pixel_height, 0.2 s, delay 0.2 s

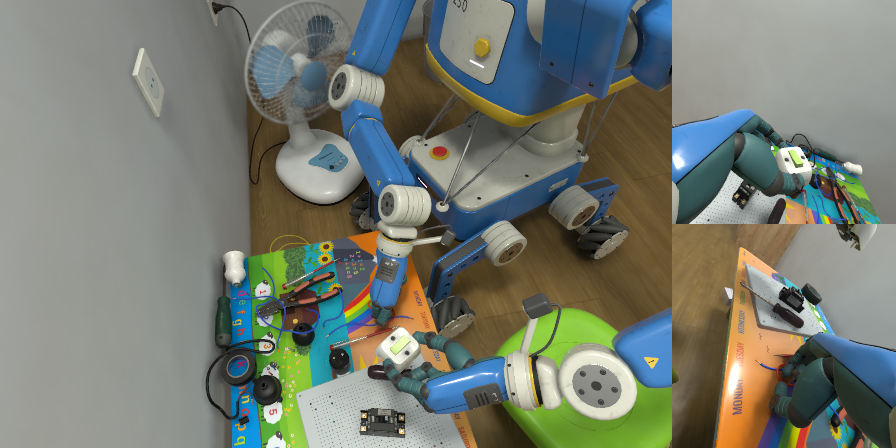R 21 765 395, 0 100 0, -47 0 -88, 4, tips 18 34 106, 18 61 108, 6 44 74. L 31 569 229, -57 47 67, 76 0 65, 27, tips 14 -17 124, 15 -73 125, 6 -45 63. Base. Camera 950, -9 77 63, 99 11 0

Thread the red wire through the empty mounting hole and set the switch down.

R389310184500500500496t500504500i500495500m500500500 L404352380500500500485t501488499i501511498m500500500 B500500500
